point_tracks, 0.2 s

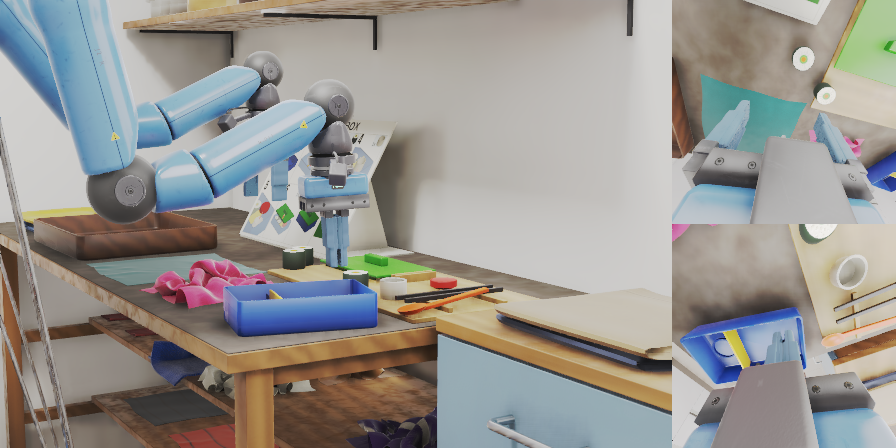R 1 49 1609, 5 99 14, 96 -9 27, 4. L -133 -59 2041, 1 99 13, 56 10 -82, 94. Base. Camera 344, -1 -99 -13
0: (331.6, 175.5, 1.592)
1: (327.7, 257.4, 1.606)
2: (343.5, 255.8, 1.613)
10: (262.8, 126.7, 2.025)
11: (279.5, 193.6, 1.994)
12: (248.7, 188.8, 2.088)
base: (0.000, 0.000, 0.000)

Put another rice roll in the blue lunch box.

0: (333.0, 175.1, 1.604)
1: (320.7, 257.2, 1.614)
2: (353.2, 254.0, 1.627)
10: (262.9, 126.7, 2.026)
11: (279.6, 193.7, 1.994)
12: (248.8, 188.8, 2.088)
